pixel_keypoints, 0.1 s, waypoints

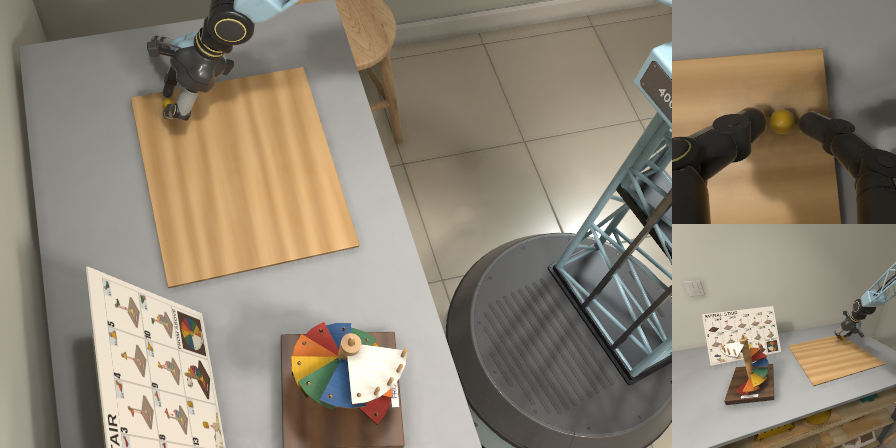R -326 -246 1688, -53 43 73, -12 -89 44, 26, tips 0 -27 176, 30 125 157, 0 23 178, -30 124 157. Camera 1433, 6 -47 -88

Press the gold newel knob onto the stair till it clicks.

R360263502335325503334303500t500505500i500499501m500494500r500500501
